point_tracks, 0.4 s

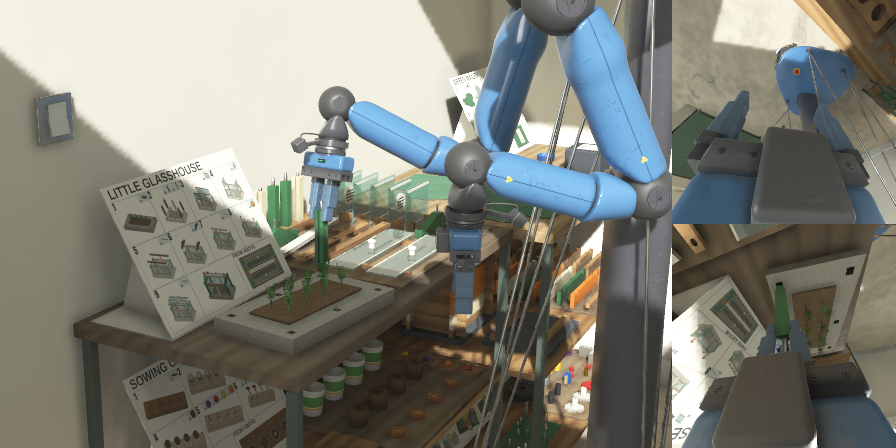R -30 -19 2133, -14 99 6, 82 15 -56, 19. L 210 119 1757, -1 96 28, 8 -28 96, 94. Base. Camera 734, 1 -96 -28
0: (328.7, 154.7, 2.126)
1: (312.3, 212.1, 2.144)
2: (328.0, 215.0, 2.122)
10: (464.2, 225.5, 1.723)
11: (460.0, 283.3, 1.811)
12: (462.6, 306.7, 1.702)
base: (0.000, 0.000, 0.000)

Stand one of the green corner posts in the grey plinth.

0: (328.2, 159.5, 2.128)
1: (315.2, 217.5, 2.140)
2: (323.2, 219.0, 2.129)
10: (464.4, 225.3, 1.724)
11: (460.2, 283.1, 1.812)
12: (462.8, 306.5, 1.702)
base: (0.000, 0.000, 0.001)
